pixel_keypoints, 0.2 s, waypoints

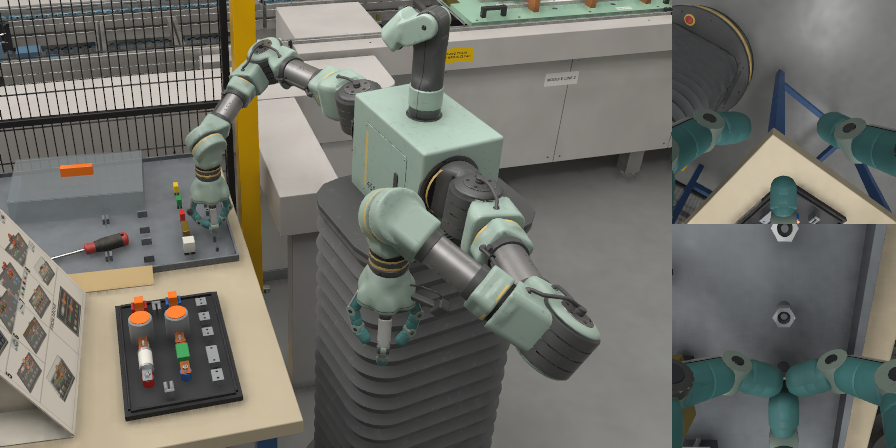R -304 10 2039, -2 83 56, 97 15 -19, 5, tips 0 -10 132, 9 5 132, -10 5 132. L 73 186 1289, -2 83 56, -7 55 -83, 47, tips 0 32 146, 27 -16 146, -27 -16 147. Base. Camera 2027, 3 -83 -56

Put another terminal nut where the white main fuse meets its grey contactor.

R366435470367499470373500471t500503498i495497497m503499498 L550585500545700498546654501t500500500i501500501m500500500 B500500500
